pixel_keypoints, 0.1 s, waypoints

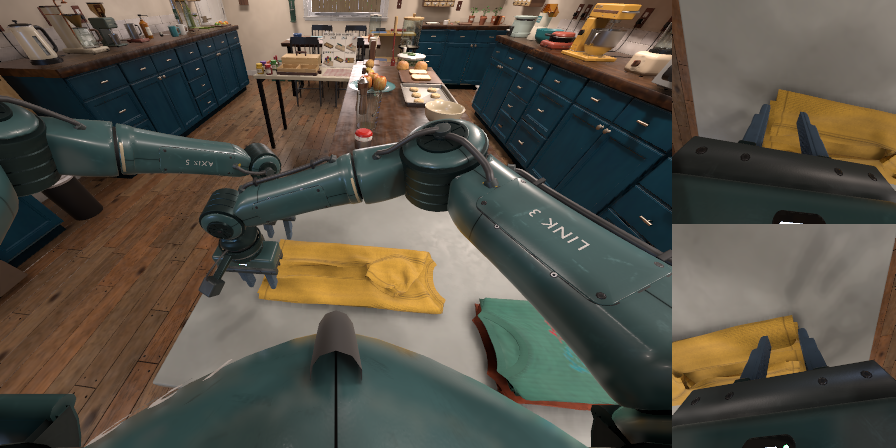R -162 126 492, 1 68 73, -100 -6 7, 39. L -147 24 590, 0 69 72, 99 8 -7, 39. Base. Head 0 46. Camera 1301, 0 -69 -72

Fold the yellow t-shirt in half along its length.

R416542544443590536418587535 L436470528455521524435518524 B501500500 E499500
